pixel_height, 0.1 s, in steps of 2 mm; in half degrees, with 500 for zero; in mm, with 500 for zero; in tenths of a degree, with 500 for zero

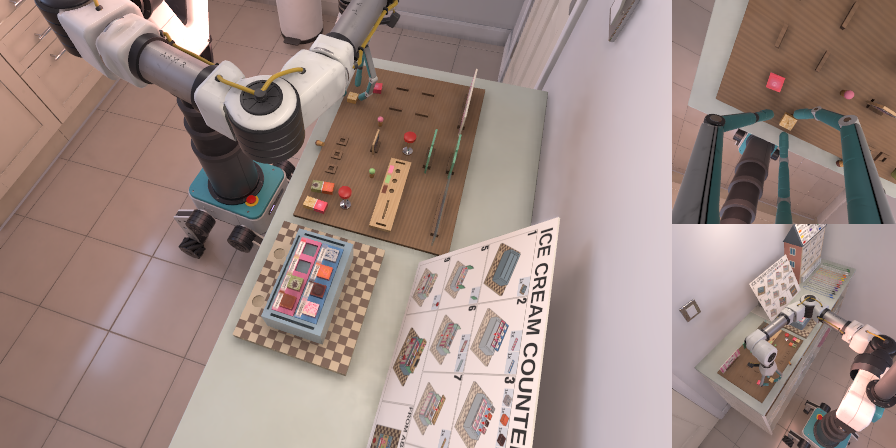R 16 720 749, 0 100 0, -34 0 -94, 36, tips 0 -25 199, 21 12 199, -21 12 199. Base. Camera 1615, -3 88 48, 100 4 0

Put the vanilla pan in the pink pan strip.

R353091444t500500500i500500500m500500500 B500500500
